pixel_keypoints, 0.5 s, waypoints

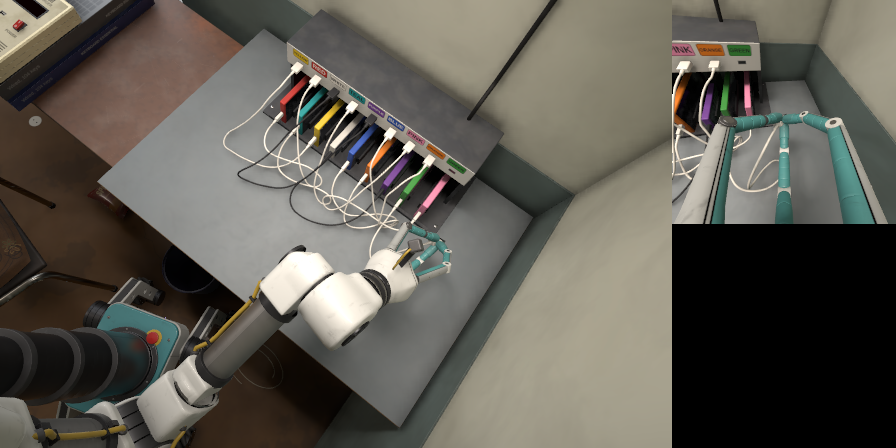R 184 37 756, 63 -27 73, 35 94 5, 2, tips 0 -9 199, 3 2 197, -8 5 199. Base. Camera 841, 8 -31 -95

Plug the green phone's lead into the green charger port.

R548544577590558555592570543t500507498i497499499m508491496 B500500500
